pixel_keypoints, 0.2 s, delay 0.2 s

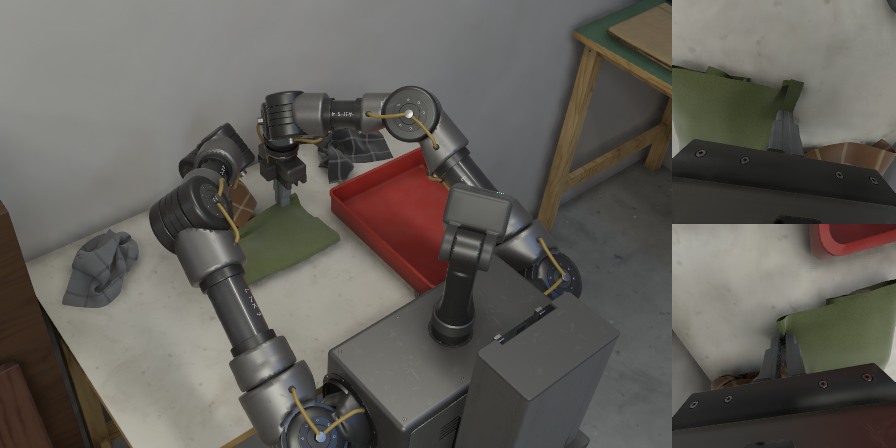R -114 -54 1752, -4 72 69, 60 57 -56, 7. L -251 41 1680, -3 72 69, -60 -57 56, 0. Base. Camera 1212, 3 -72 -69

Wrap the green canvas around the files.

R440386504437445504445458502 L369460505371521505376529505 B500500500
